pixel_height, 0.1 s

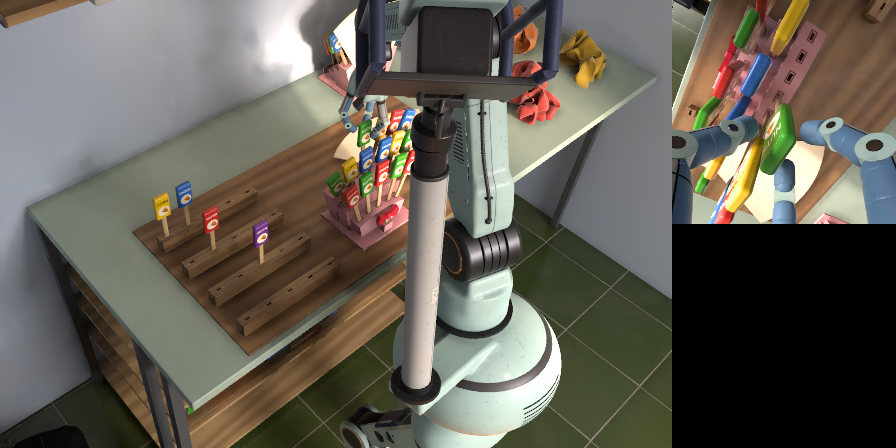R 123 982 1235, -2 100 -4, -68 2 73, 35, tips 0 -31 147, 20 12 146, -20 12 147. Base. Camera 1242, 4 73 69, 100 -6 0

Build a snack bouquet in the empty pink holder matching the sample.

R363125260500500500499t500505500i502501501m499500500
